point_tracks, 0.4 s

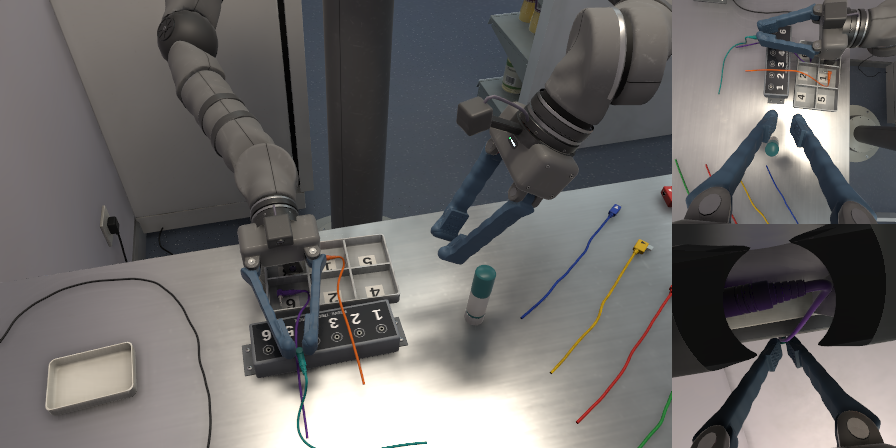R -43 136 650, 21 81 -55, 98 -16 13, 7. L 132 19 652, -45 67 59, -11 -70 71, 20. Camera 632, -2 -69 -72
0: (280.9, 253.8, 0.717)
1: (285.5, 343.9, 0.649)
2: (308.9, 339.4, 0.652)
10: (517.8, 162.7, 0.581)
11: (446.2, 227.0, 0.666)
12: (454.9, 252.1, 0.637)

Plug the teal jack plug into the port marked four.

0: (293.3, 232.8, 0.729)
1: (302.0, 318.5, 0.661)
2: (318.9, 315.4, 0.664)
10: (517.9, 162.7, 0.581)
11: (446.3, 227.0, 0.666)
12: (455.0, 252.1, 0.637)
